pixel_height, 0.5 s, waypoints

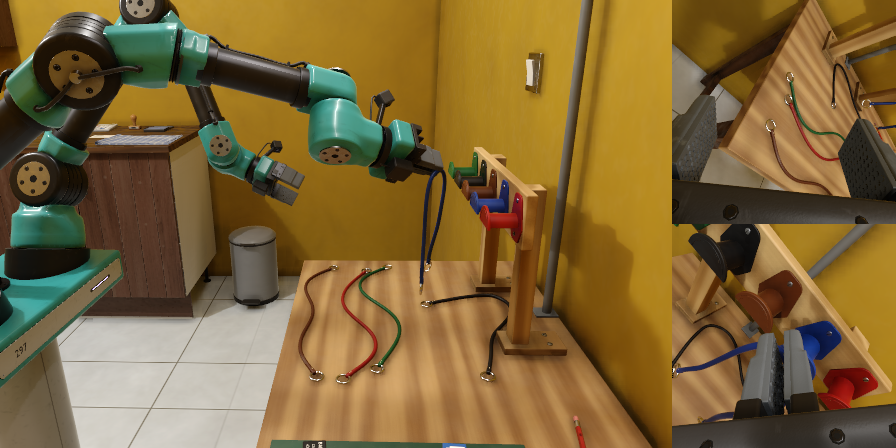R 162 198 884, 88 33 34, 47 -71 -52, 5. L -110 345 1261, 89 45 -10, 23 -63 -74, 94. Camera 514, 0 33 94, 100 1 0

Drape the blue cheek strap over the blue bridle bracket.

R431158323500501499495 L293189169
